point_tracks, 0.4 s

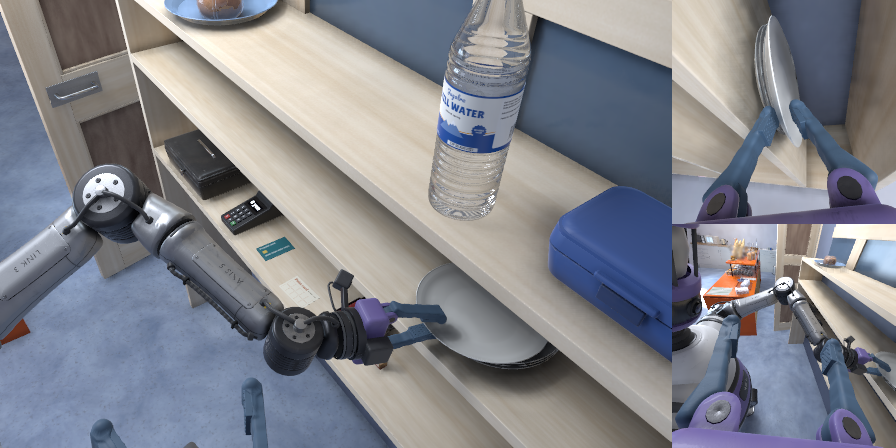R -120 154 443, -45 -44 77, 89 -15 43, 100. L 136 141 808, 92 -5 39, 21 -78 -59, 16. Camera 683, 1 -75 -66
0: (228.6, 555.5, 0.350)
1: (100.4, 442.3, 0.417)
2: (254.4, 396.6, 0.469)
10: (354.4, 331.9, 0.761)
11: (434.0, 312.9, 0.797)
12: (426.2, 329.8, 0.819)

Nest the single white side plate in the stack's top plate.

0: (228.5, 555.6, 0.350)
1: (100.3, 442.4, 0.417)
2: (254.3, 396.6, 0.469)
10: (336.0, 329.8, 0.745)
11: (418.1, 310.5, 0.781)
12: (410.7, 328.0, 0.803)
